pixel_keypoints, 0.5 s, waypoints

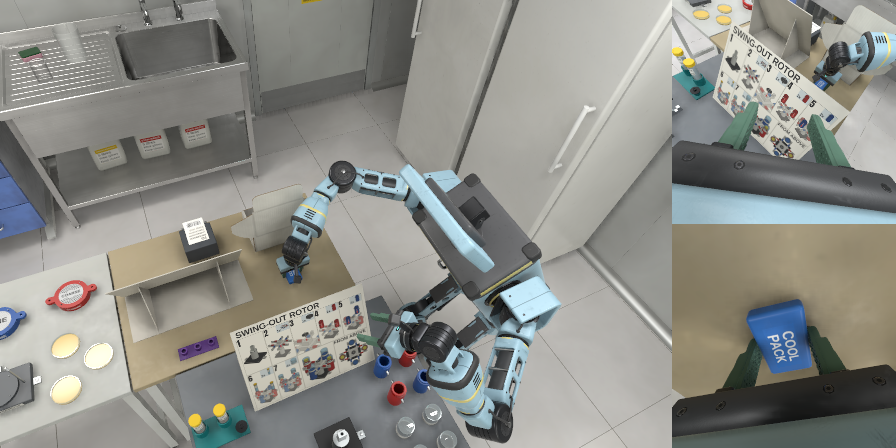R -167 180 1727, -13 47 87, -90 31 -31, 55. L 86 272 1205, -72 -1 69, 53 -65 55, 61. Base. Camera 1483, 5 -62 -78

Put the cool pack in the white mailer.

R458544487464560487448568489 L569664500 B500500500
